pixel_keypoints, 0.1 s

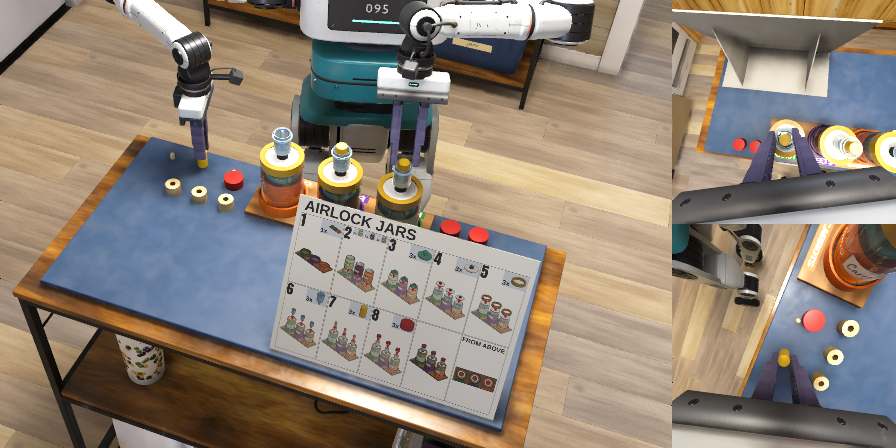R -294 -163 1854, -4 69 73, -8 72 -69, 21. L 131 -125 1604, -6 89 45, -100 -8 3, 30. Base. Camera 1318, 4 -68 -73

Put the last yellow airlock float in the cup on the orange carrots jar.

R361307488367365487364380490 L579292486552382487593385489 B500500500
